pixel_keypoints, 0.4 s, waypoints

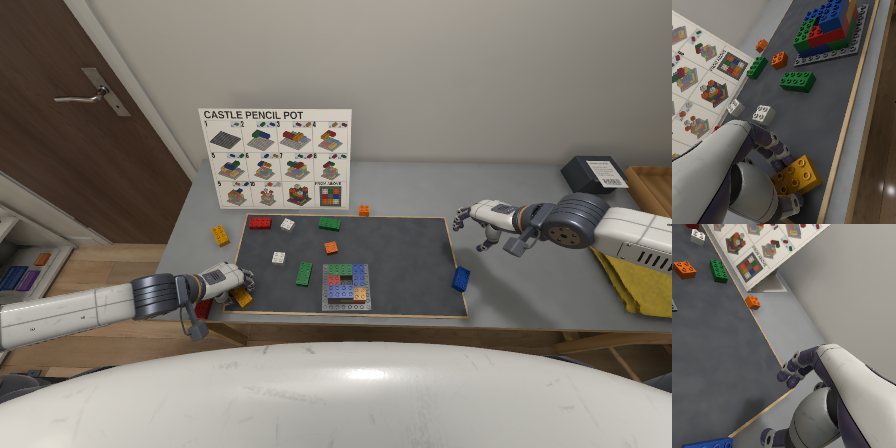R 329 30 636, 0 53 85, -51 -73 46, 55, tips 14 12 125, 24 81 126, 6 82 125, -10 40 66, -22 39 59. L -250 181 672, 0 53 85, -69 61 -39, 29, tips 15 -24 125, 24 -68 126, 7 -68 126, -10 -40 66, -21 -39 59. Base. Head -1 58. Camera 697, 0 -53 -85

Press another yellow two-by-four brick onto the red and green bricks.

R657474500644536497620498502t500500500i500500500m499500500l500500500 L384574477397606486407593476t503473492i498513496m499511496r500500496l501500497 B500500500
